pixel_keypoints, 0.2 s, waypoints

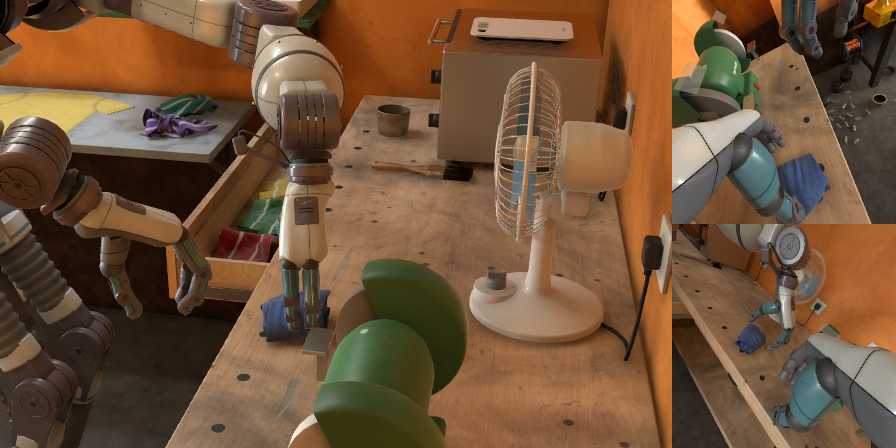R -231 98 1246, 8 90 44, 97 -18 19, 43, tips 21 26 153, 30 90 155, 6 90 155. L -57 98 1415, -4 74 67, -10 -67 74, 95, tips 21 0 153, 30 -115 155, 6 -115 155. Base. Camera 1614, 1 -91 -42

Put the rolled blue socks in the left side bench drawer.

R308487500296619500349604500t500500500i500500500m500499500 L462518501458565500464647504t500500500i500500500m500500500 B500500500
